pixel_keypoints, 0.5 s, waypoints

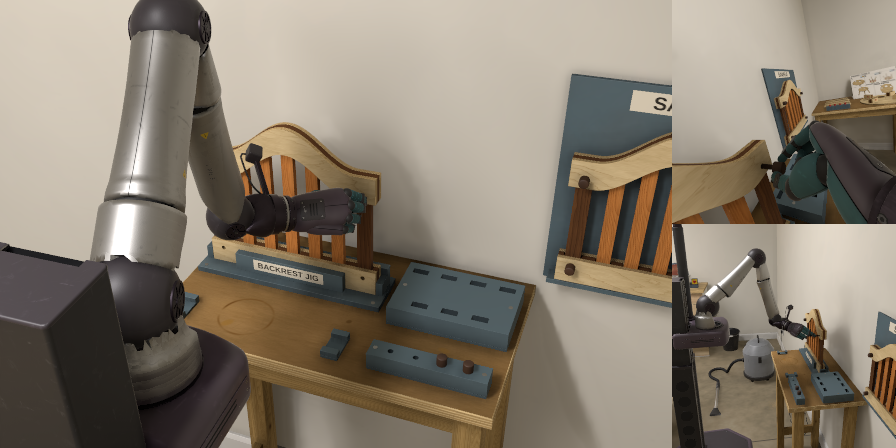R 32 -35 1400, 50 3 86, 86 -11 -50, 6, tips 16 31 124, 16 59 126, 7 44 66, -10 42 59, -22 40 53. Base. Camera 1761, -2 -84 -54

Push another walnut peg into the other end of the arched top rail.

R483462502514468501524465503t501505499i501494498m500500500r500500500l500500500 B500500500
